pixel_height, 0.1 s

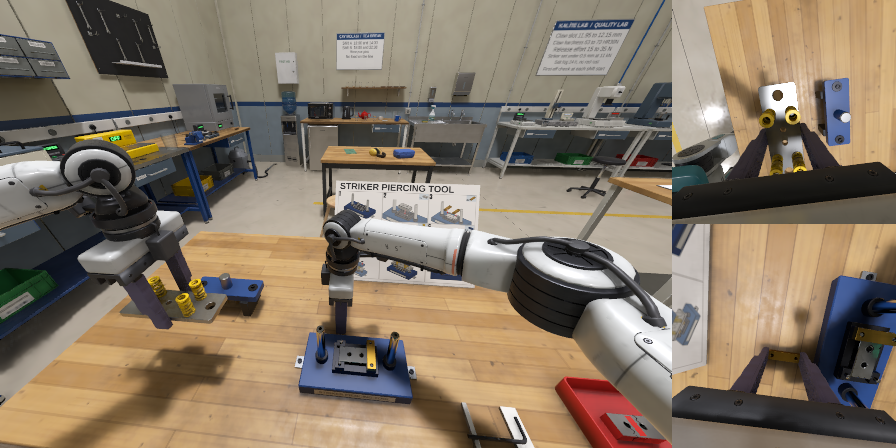R 15 485 364, 0 100 1, -8 1 -100, 55. L -295 341 279, 0 100 0, 8 0 100, 58. Base. Camera 500, 0 51 86, 100 0 0

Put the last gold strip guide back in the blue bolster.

R341310035500500501490 L175304161500500500490 B500500500
